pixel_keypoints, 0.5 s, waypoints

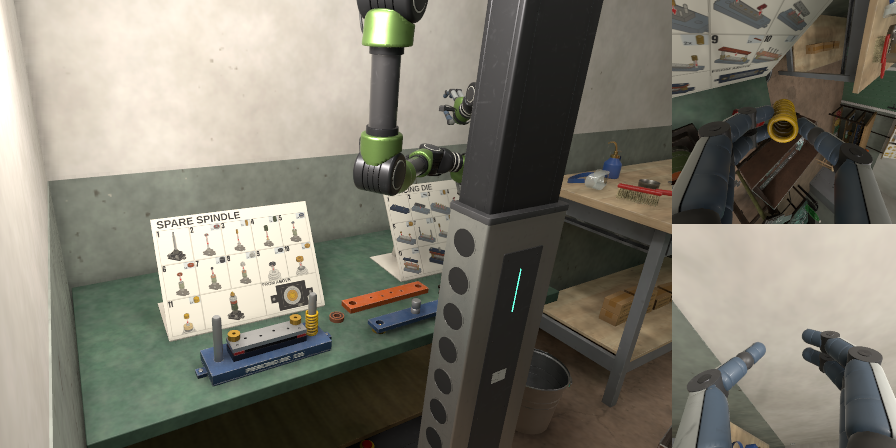R 397 -424 1685, -21 -41 89, 5 -91 -41, 40, tips 0 -29 145, 12 28 146, -12 28 146. L 455 -97 1505, 59 62 52, 76 -65 -7, 23, tips 0 21 145, 12 -19 147, -12 -19 147. Base. Camera 1489, 4 -93 -37

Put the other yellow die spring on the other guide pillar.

R625331500609335501611306499t500500500i500501500m500501500 L571373521587405535580414533t500491497i500510497m500508498 B500500500
